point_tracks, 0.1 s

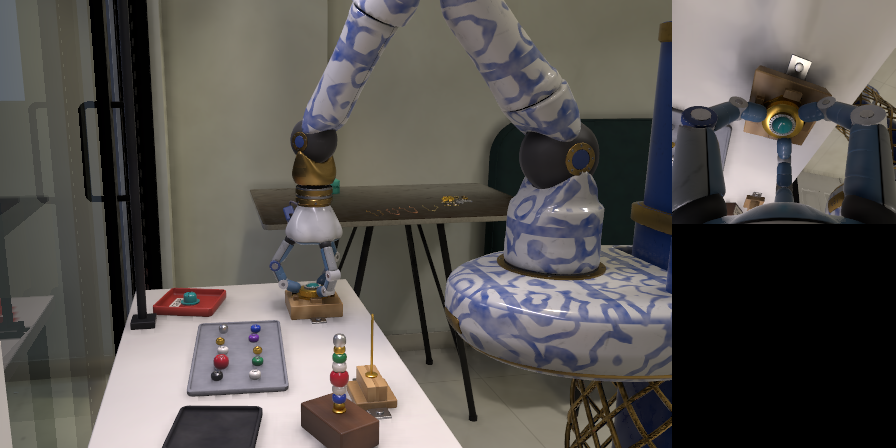R -37 113 1105, -1 97 22, 100 1 0, 39, tips 0 -29 133, 24 12 132, -23 14 132. Base. Camera 385, 0 -98 -22
0: (313.0, 220.2, 1.078)
1: (295.1, 290.6, 1.105)
2: (330.8, 290.9, 1.105)
3: (0.000, -0.029, 0.133)
4: (0.024, 0.012, 0.132)
5: (-0.023, 0.014, 0.132)
base: (0.000, 0.000, 0.000)

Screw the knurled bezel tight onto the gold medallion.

0: (312.3, 220.4, 1.078)
1: (299.6, 289.7, 1.110)
2: (325.2, 292.1, 1.099)
3: (0.000, -0.015, 0.125)
4: (0.007, 0.002, 0.121)
5: (-0.006, 0.000, 0.120)
